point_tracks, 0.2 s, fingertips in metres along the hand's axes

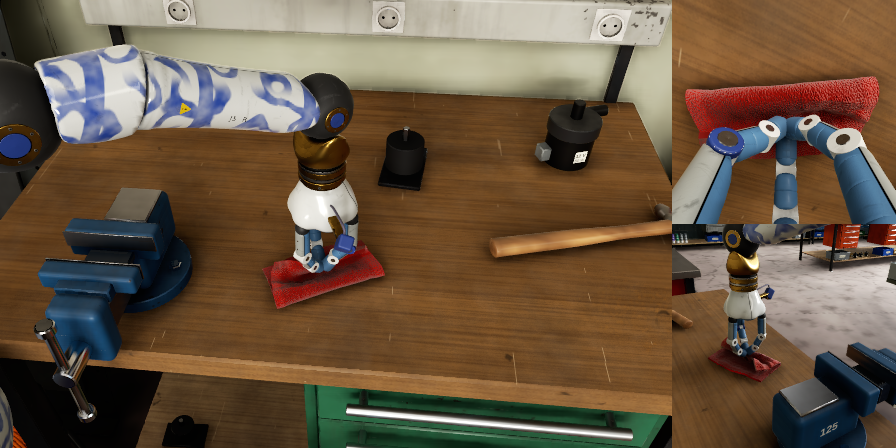R -18 53 893, 0 75 67, -98 -14 15, 0, tips 0 -4 147, 4 5 146, -10 8 146. Camera 1571, -1 -75 -67
0: (321.5, 194.1, 0.813)
1: (329.3, 261.4, 0.891)
2: (315.4, 259.2, 0.894)
3 thumb: (0.000, -0.004, 0.147)
4 index: (0.004, 0.005, 0.146)
5 middle: (-0.010, 0.008, 0.146)

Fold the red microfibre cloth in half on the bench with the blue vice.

0: (320.8, 192.8, 0.815)
1: (342.6, 262.1, 0.891)
2: (301.0, 255.7, 0.900)
3 thumb: (0.000, 0.026, 0.124)
4 index: (-0.028, -0.017, 0.112)
5 middle: (0.022, -0.013, 0.116)
